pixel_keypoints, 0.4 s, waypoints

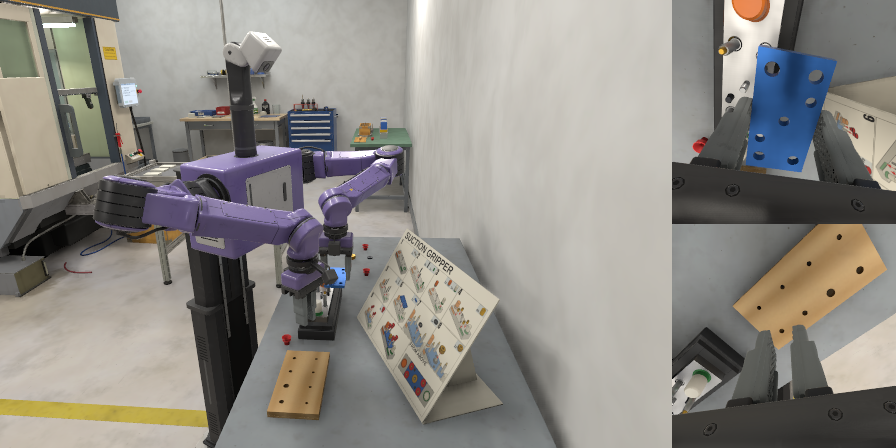R -69 210 981, 2 94 34, -59 29 -76, 18. L 1 144 1235, 2 94 34, 99 2 -10, 56. Base. Camera 689, -2 -94 -34

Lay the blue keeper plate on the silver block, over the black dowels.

R466565500474631500463642500 L486517505497576505476575504 B500500500
